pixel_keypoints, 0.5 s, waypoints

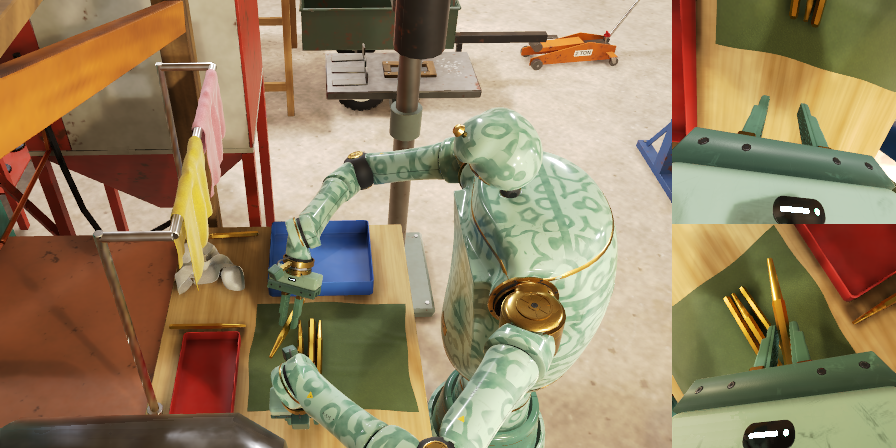R -107 219 1498, -17 96 23, -94 -23 26, 17. L -64 382 1309, 1 55 84, 100 -2 0, 40. Base. Camera 1235, 0 -75 -66

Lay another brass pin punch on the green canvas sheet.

R465581499470658500458657495 L463758500 B500500500
